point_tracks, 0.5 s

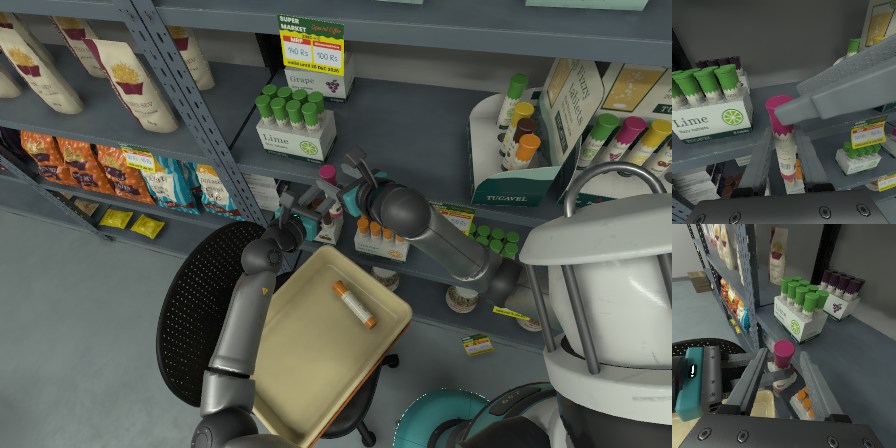R -3 -91 719, -44 -33 83, 81 -54 22, 47. L -12 -76 779, 49 -59 64, 87 36 -34, 29. Camera 1600, -11 -52 -85
0: (365.5, 191.7, 0.619)
1: (319.3, 184.5, 0.712)
2: (347.6, 166.7, 0.727)
10: (297.0, 220.6, 0.702)
11: (339.3, 190.5, 0.771)
12: (319.1, 182.9, 0.787)

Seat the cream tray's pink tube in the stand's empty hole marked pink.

0: (357.7, 187.5, 0.641)
1: (313.8, 181.1, 0.734)
2: (341.4, 163.8, 0.748)
10: (297.0, 220.6, 0.702)
11: (338.2, 190.1, 0.772)
12: (320.1, 183.3, 0.786)
